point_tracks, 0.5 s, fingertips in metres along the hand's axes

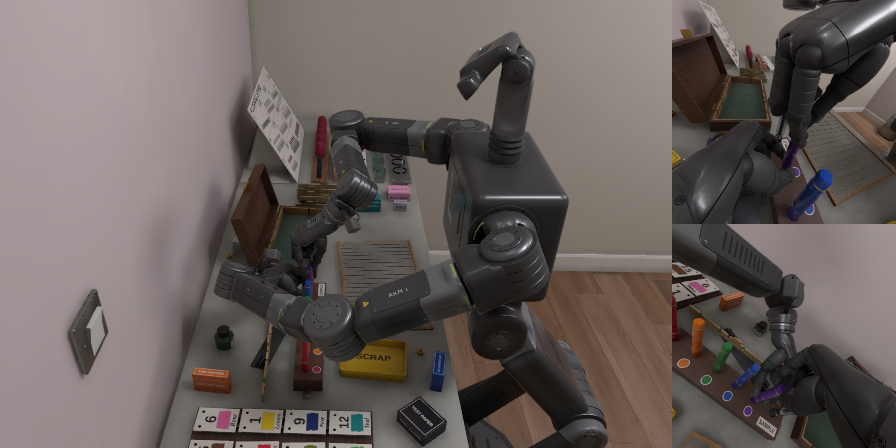R -61 100 1343, -2 83 55, -100 3 -8, 0, tips 4 37 124, 26 55 126, 7 45 74, -9 39 66, -21 39 59. L -66 164 1386, 73 57 37, -1 56 -83, 2, tips 15 -35 124, 16 -59 125, 7 -45 62, -10 -43 56, -22 -42 51. Base. Camera 980, 2 -83 -56
0: (308.3, 223.0, 1.276)
1: (312.9, 265.8, 1.343)
2: (304.3, 266.2, 1.342)
3 thumb: (0.004, 0.037, 0.124)
4 index: (0.026, 0.055, 0.126)
5 middle: (0.007, 0.045, 0.074)
6 ring: (-0.009, 0.039, 0.066)
7 little: (-0.021, 0.039, 0.059)
10: (268.7, 264.5, 1.341)
11: (307.3, 294.6, 1.377)
12: (307.7, 288.4, 1.395)
13 thumb: (0.015, -0.035, 0.124)
14 index: (0.016, -0.059, 0.125)
15 middle: (0.007, -0.045, 0.062)
16 ring: (-0.010, -0.043, 0.056)
17 little: (-0.022, -0.042, 0.051)
base: (0.000, 0.000, 0.000)

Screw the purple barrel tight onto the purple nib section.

0: (308.3, 223.0, 1.276)
1: (313.0, 265.8, 1.343)
2: (304.2, 266.2, 1.342)
3 thumb: (0.014, 0.042, 0.123)
4 index: (0.021, 0.049, 0.125)
10: (268.7, 264.4, 1.341)
11: (307.3, 294.1, 1.378)
12: (307.7, 288.7, 1.394)
13 thumb: (0.017, -0.046, 0.121)
14 index: (0.018, -0.049, 0.122)
16 ring: (-0.011, -0.044, 0.055)
